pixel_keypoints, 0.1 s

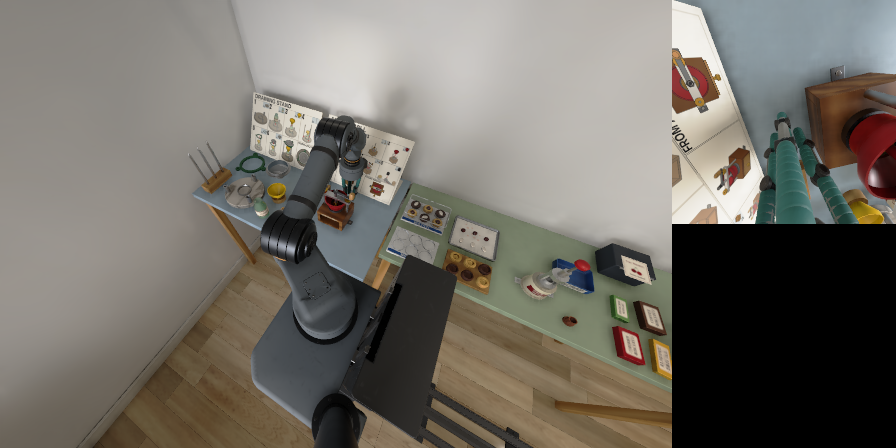R 64 -138 1057, 0 56 83, 3 83 -56, 29. Camera 846, 0 -56 -83

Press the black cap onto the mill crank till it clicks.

R514431512
